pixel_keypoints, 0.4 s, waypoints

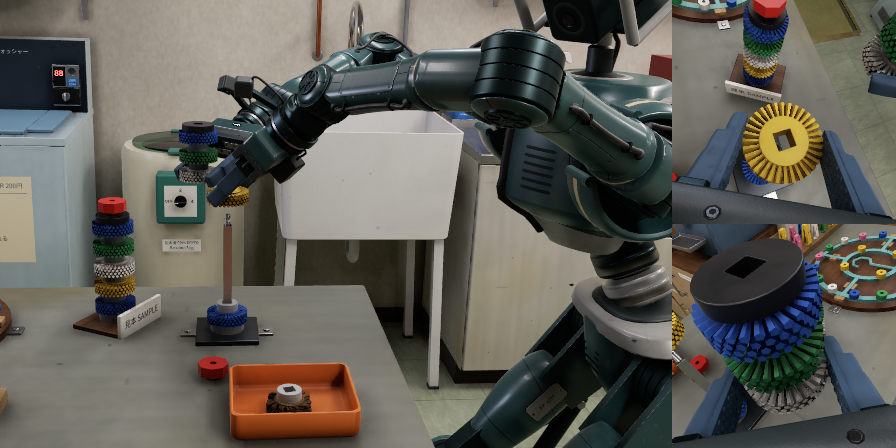R -213 -76 1336, -56 59 -58, -80 -20 57, 57. L -150 -46 1212, -67 58 47, 38 -28 88, 56. Base. Camera 520, 4 -96 -28

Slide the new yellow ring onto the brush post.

R410363500378430502347419498 L445470523403533518381555526 B500500500
